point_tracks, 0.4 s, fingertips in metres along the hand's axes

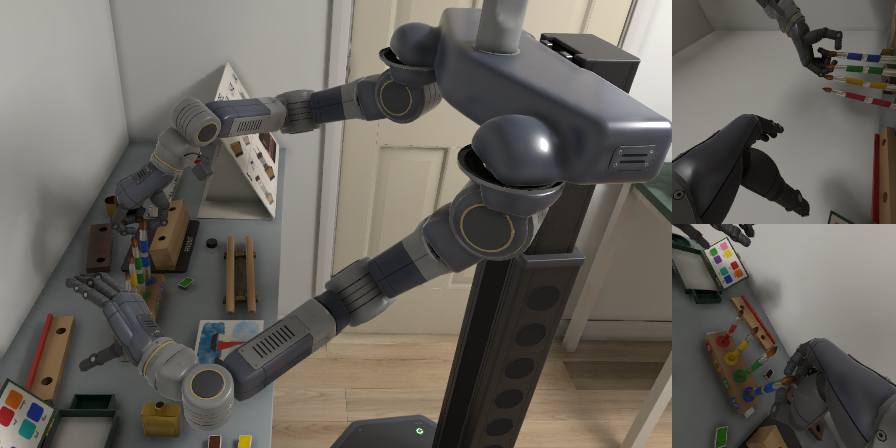R -366 16 1083, -14 80 59, -84 22 -50, 10, tips 17 29 106, 18 64 108, 6 43 74, -10 40 66, -21 39 59. L -368 148 847, -94 14 30, 10 98 -17, 96, tips 15 12 123, 21 -106 124, 4 -106 125, -13 -107 122, -28 -104 102. Base. Camera 788, 7 -84 -54
0: (136.9, 177.9, 1.012)
1: (148.8, 229.7, 1.090)
2: (133.0, 233.4, 1.076)
3 thumb: (0.017, 0.029, 0.106)
4 index: (0.018, 0.064, 0.108)
5 middle: (0.006, 0.043, 0.074)
6 ring: (-0.010, 0.040, 0.066)
7 little: (-0.021, 0.039, 0.059)
10: (154.6, 315.2, 0.812)
11: (86.2, 363.4, 0.837)
12: (84.6, 283.9, 0.857)
13 thumb: (0.015, 0.012, 0.123)
14 index: (0.021, -0.106, 0.124)
15 middle: (0.004, -0.106, 0.125)
16 ring: (-0.013, -0.107, 0.122)
17 little: (-0.028, -0.104, 0.102)
base: (0.000, 0.000, 0.000)

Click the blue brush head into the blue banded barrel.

0: (136.6, 177.5, 1.013)
1: (146.4, 230.0, 1.088)
2: (135.1, 232.6, 1.078)
3 thumb: (0.017, 0.034, 0.106)
4 index: (0.018, 0.056, 0.108)
5 middle: (0.006, 0.043, 0.075)
6 ring: (-0.010, 0.041, 0.066)
7 little: (-0.021, 0.040, 0.059)
10: (154.7, 315.3, 0.811)
11: (86.2, 363.4, 0.837)
12: (84.6, 283.9, 0.857)
